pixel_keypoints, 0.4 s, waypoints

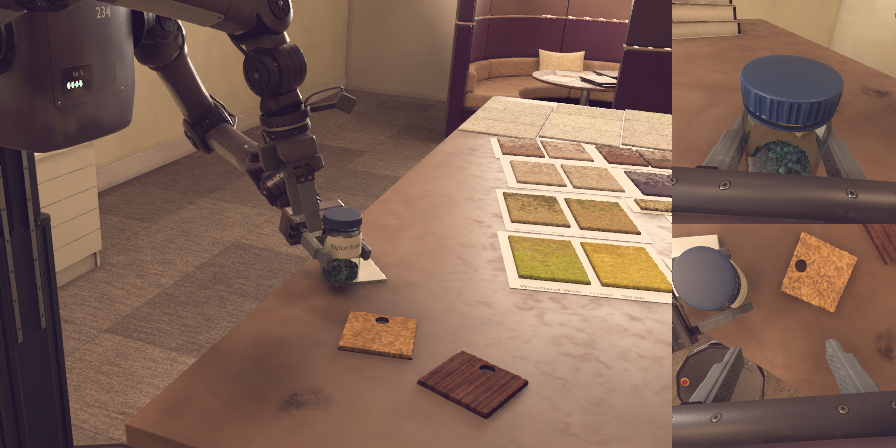R -43 -14 1003, 18 92 34, 29 28 -92, 78. L 15 50 1111, 51 56 -65, -84 16 -53, 63. Camera 520, 5 -93 -37

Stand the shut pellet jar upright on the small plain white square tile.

R407360447433473449447496442 L480471539505535548538522546
